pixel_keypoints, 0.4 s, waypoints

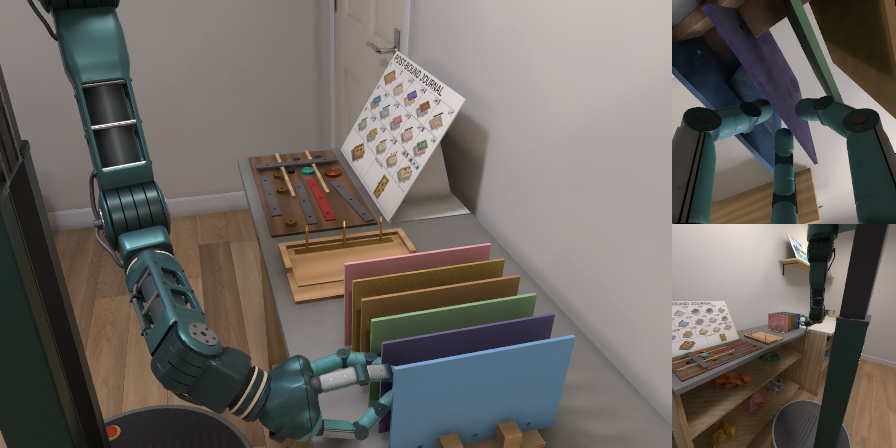R 63 192 731, 97 -13 21, -13 -99 -1, 24, tips 0 -21 152, 18 10 152, -17 10 152. Base. Camera 630, 0 -87 -49

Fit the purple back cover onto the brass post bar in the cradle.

R455759500552755500548708500t500504500i496498500m503498500 B500500500
